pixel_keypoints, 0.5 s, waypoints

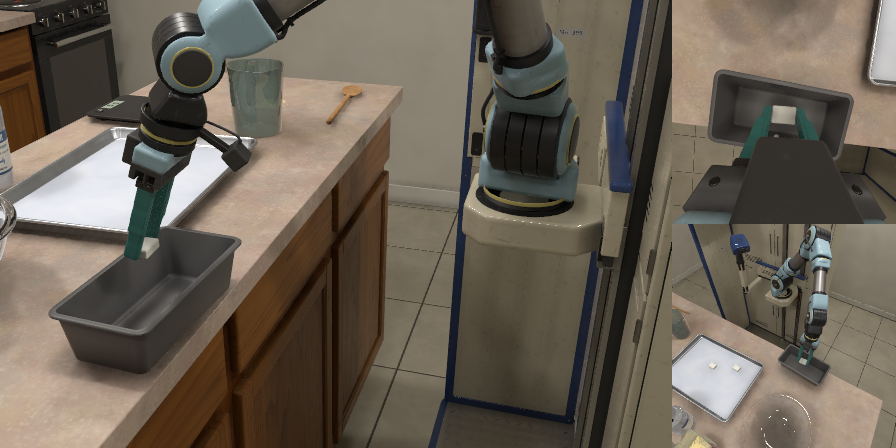R -233 20 922, -32 82 48, 24 -42 88, 35. Camera 522, 0 -90 -43

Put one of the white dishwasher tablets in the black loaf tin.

R317430466287573472305546464
